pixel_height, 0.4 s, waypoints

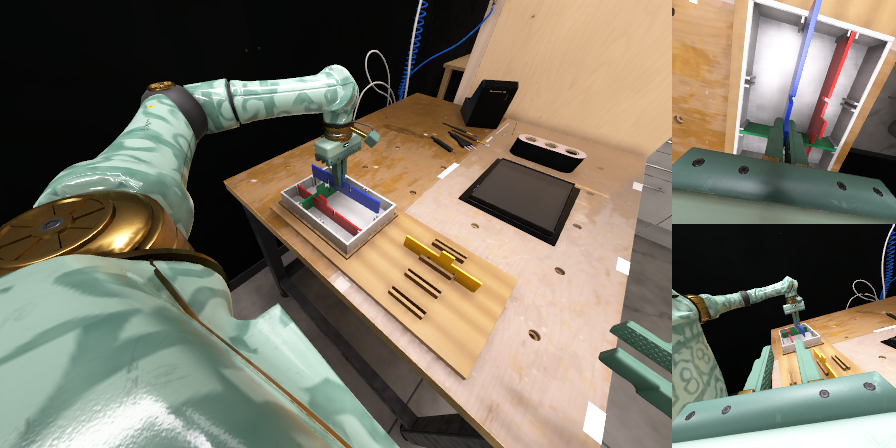R 281 240 54, -61 0 79, 79 1 61, 30. L 10 364 484, 4 100 -3, -71 0 -70, 4. Base. Head 46 48. Camera 467, 0 74 67, 100 0 0

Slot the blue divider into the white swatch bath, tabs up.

R628348227 L338183089501500500496
